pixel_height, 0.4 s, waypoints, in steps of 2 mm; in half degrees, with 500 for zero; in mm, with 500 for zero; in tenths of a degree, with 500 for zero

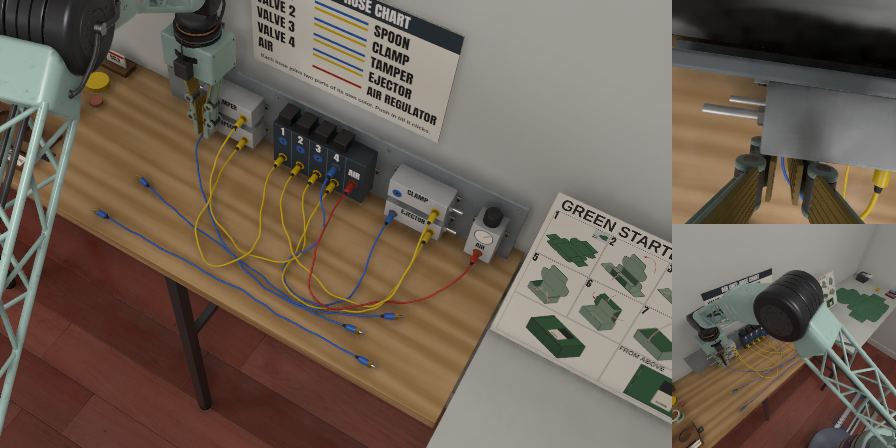R -215 1186 1081, -3 100 -5, 86 0 -51, 11. Base. Camera 2098, 4 82 57, 100 -5 0

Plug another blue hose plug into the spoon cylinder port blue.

R205122456502500499489 B500500500
